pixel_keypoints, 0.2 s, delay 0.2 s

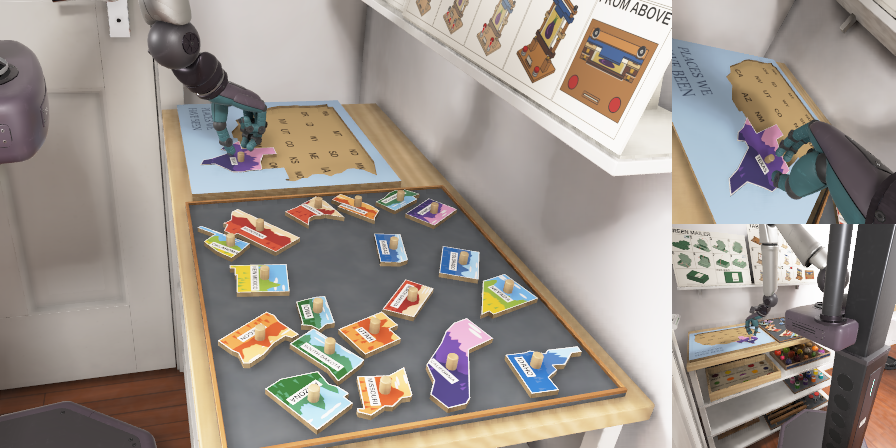R -171 -140 1151, -1 85 53, 72 -36 59, 20, tips 15 29 124, 23 65 126, 6 65 125, -10 42 63, -22 40 58. Base. Camera 511, 6 -87 -49

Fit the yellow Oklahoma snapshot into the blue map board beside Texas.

R395306430389416431411403436t500500500i500500500m500500500r500499502l501500502 B500500500
